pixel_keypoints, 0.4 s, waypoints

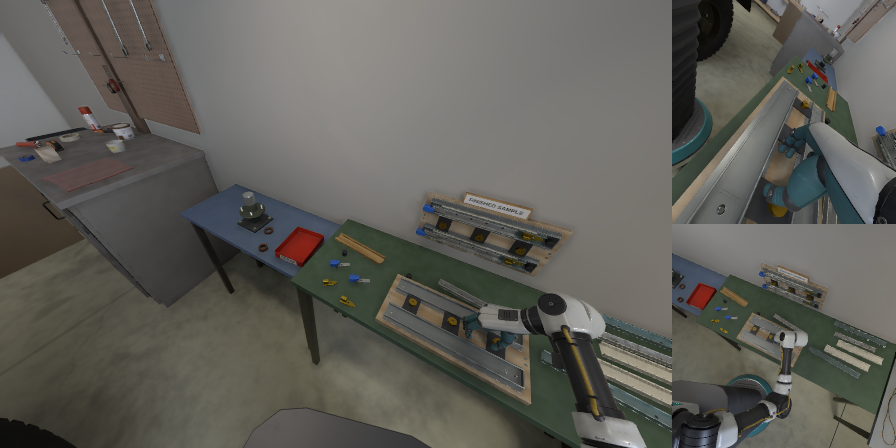R 412 323 634, 0 77 64, -85 -34 41, 48, tips 20 14 125, 24 78 125, 6 78 125, -10 40 66, -22 39 59. Base. Camera 698, 0 -77 -64

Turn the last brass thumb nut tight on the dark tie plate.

R670628521662669522639653516t493505499i500500500m500500500r500500500l500500500 B500500500
